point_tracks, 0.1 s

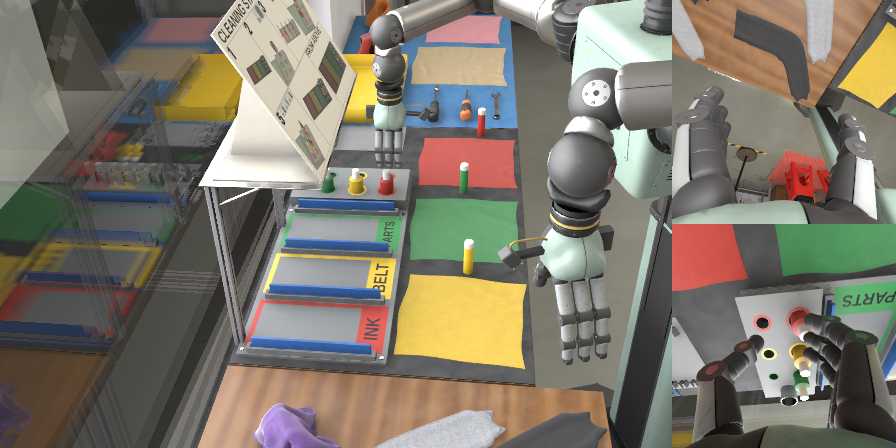R 136 -171 1896, 6 82 57, -17 57 -81, 46, tips 0 -33 145, 23 31 147, 0 31 147, -23 31 147. L 305 119 1042, 7 81 58, -17 -57 81, 126, tips 0 76 145, 23 -74 147, 0 -74 147, -23 -74 147. Base. Camera 1097, -7 -81 -58
0: (389.1, 109.5, 1.828)
1: (391.7, 147.1, 1.922)
2: (388.7, 160.4, 1.869)
3: (0.000, -0.033, 0.145)
4: (0.023, 0.031, 0.147)
5: (0.000, 0.031, 0.147)
6: (-0.023, 0.031, 0.147)
10: (570.1, 240.1, 0.972)
11: (539.9, 277.2, 1.101)
12: (583.4, 348.3, 0.983)
13: (0.000, 0.076, 0.145)
14: (0.023, -0.074, 0.147)
15: (0.000, -0.074, 0.147)
16: (-0.023, -0.074, 0.147)
base: (0.000, 0.000, 0.000)

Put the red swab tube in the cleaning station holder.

0: (396.7, 99.6, 1.862)
1: (398.8, 137.7, 1.953)
2: (396.3, 149.0, 1.906)
3: (0.000, -0.029, 0.145)
4: (0.023, 0.027, 0.147)
5: (0.000, 0.028, 0.147)
6: (-0.023, 0.027, 0.147)
10: (570.7, 239.6, 0.972)
11: (540.4, 276.9, 1.101)
12: (583.9, 347.9, 0.983)
